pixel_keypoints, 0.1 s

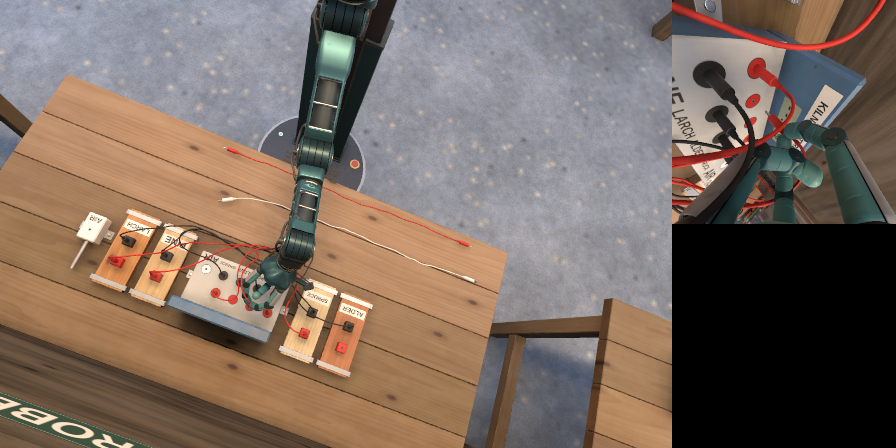R -214 198 1037, -64 70 31, -26 18 -95, 16, tips 0 30 107, 8 5 149, -8 5 150. Base. Camera 1194, 16 -27 -95

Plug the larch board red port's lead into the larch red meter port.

R444568511418612504414617518t500500500i490495494m510495494 B500500500
